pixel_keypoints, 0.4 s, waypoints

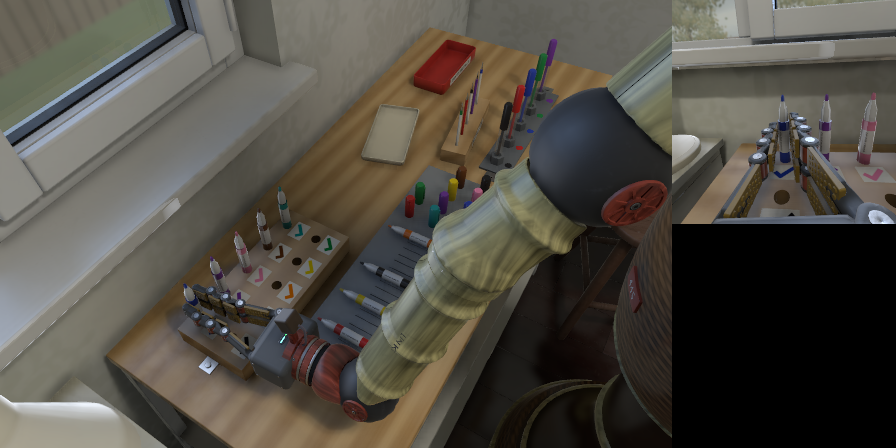R -200 121 796, -87 -33 36, 48 -68 55, 14. Camera 755, -6 -65 -76

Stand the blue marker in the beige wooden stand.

R432670499355640495375601505
